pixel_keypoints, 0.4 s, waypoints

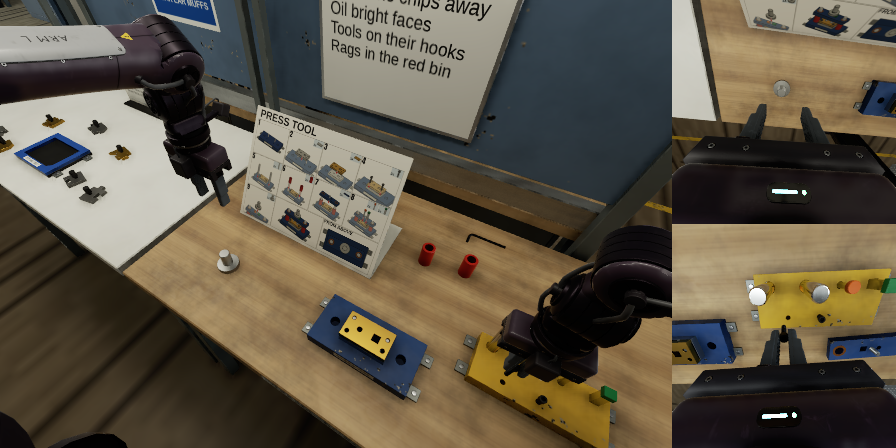R 302 238 531, 0 66 75, 87 36 -32, 12. L -251 -61 648, 0 66 75, 86 38 -33, 49. Base. Camera 668, 0 -66 -75

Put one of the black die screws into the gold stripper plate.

R680649505644694493655693513 L357380502390463501365446501 B500500500
